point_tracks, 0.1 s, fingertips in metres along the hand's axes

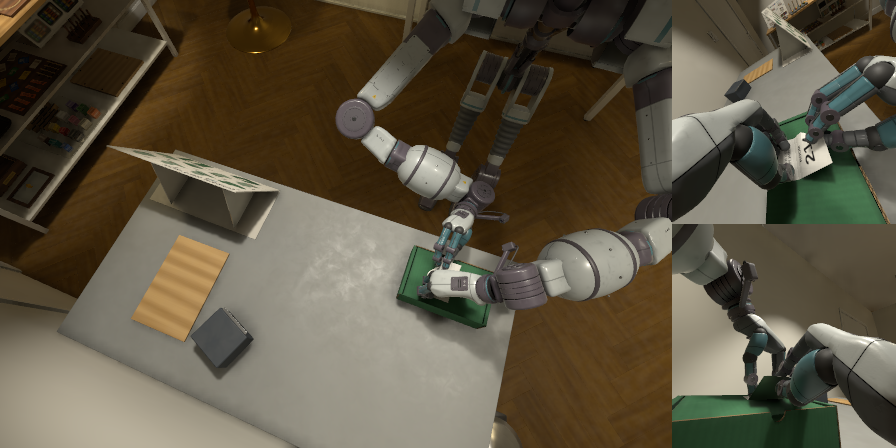R 303 107 945, -37 93 0, -55 -22 -81, 0, tips 21 47 152, 30 64 154, 6 63 153. L 284 181 935, 4 37 93, 99 10 -9, 24, tips 21 -35 153, 30 -80 154, 6 -80 154. Base. Camera 1893, -5 -38 -93
0: (459.9, 221.5, 0.945)
1: (444.8, 261.9, 0.953)
2: (442.7, 261.0, 0.937)
3 thumb: (0.021, 0.047, 0.152)
4 index: (0.030, 0.064, 0.154)
5 middle: (0.006, 0.063, 0.153)
10: (449.9, 279.2, 0.824)
11: (446.2, 289.8, 0.933)
12: (430.0, 287.8, 0.937)
13 thumb: (0.021, -0.035, 0.153)
14 index: (0.030, -0.080, 0.154)
15 middle: (0.006, -0.080, 0.154)
base: (0.000, 0.000, 0.000)

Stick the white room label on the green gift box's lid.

0: (459.9, 221.8, 0.944)
1: (444.8, 262.3, 0.953)
2: (442.7, 261.4, 0.937)
3 thumb: (0.021, 0.046, 0.152)
4 index: (0.030, 0.067, 0.154)
5 middle: (0.006, 0.066, 0.153)
10: (449.2, 280.9, 0.834)
11: (445.8, 290.9, 0.944)
12: (429.4, 289.0, 0.947)
13 thumb: (0.022, -0.036, 0.153)
14 index: (0.029, -0.081, 0.155)
15 middle: (0.005, -0.080, 0.155)
